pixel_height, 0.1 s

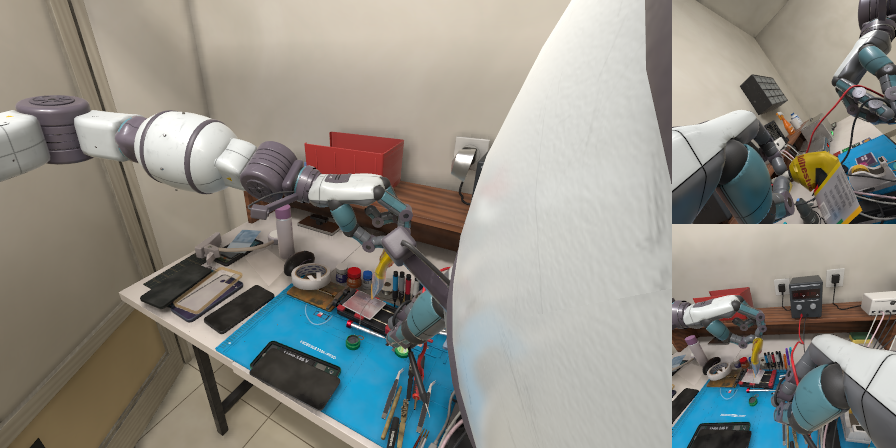R 76 320 326, -46 80 39, 65 0 76, 0, tips 20 47 154, 32 60 154, 6 60 153. L 92 312 518, 60 78 -16, -75 62 22, 0, tips 24 -45 133, 27 -68 135, 9 -55 79. Camera 560, -1 47 88, 100 2 0

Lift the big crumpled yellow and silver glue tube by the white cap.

R407352214496499495501t504523492i497487495m500497498 L394242249500500500501t502491495i502509495m500500500
